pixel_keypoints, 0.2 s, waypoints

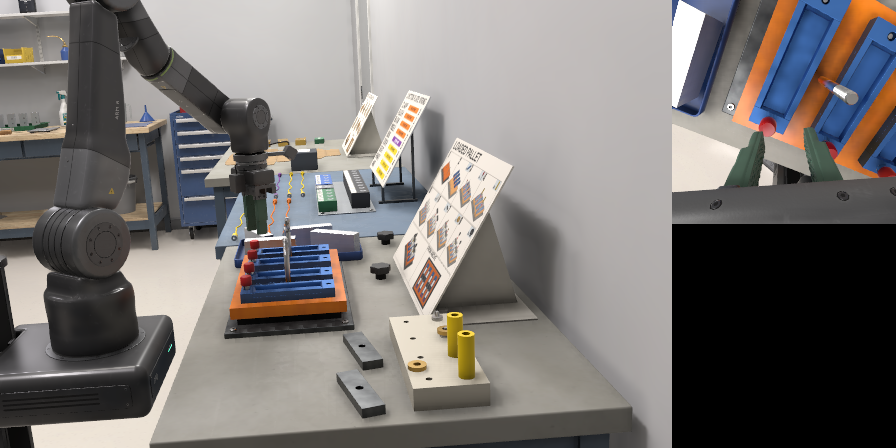R -163 5 1476, 6 97 22, 54 16 -83, 38. Base. Camera 454, -6 -97 -23

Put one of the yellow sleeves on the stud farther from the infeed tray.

R425401467423487468437494467 B500500500
